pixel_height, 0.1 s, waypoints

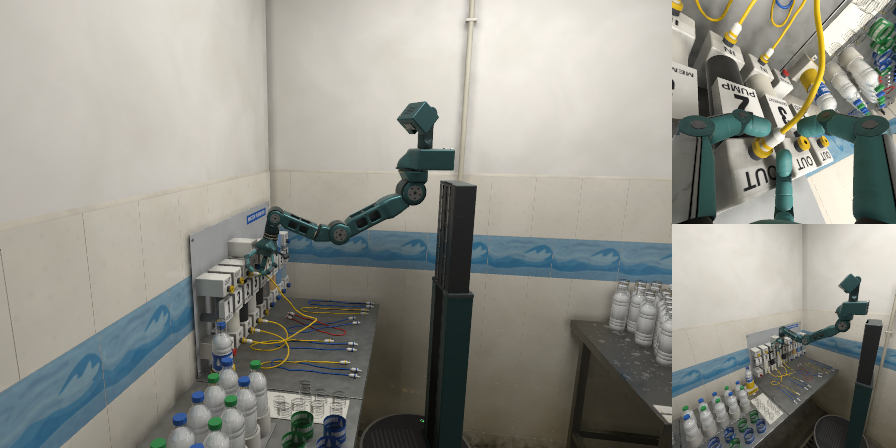R -301 521 1570, -25 78 -57, 9 -57 -82, 34, tips 0 -24 137, 21 12 137, -24 14 137. Base. Camera 849, 0 20 98, 100 -1 0

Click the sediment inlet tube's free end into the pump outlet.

R259270340500500500498t500501500i500500500m502499500 B500500499
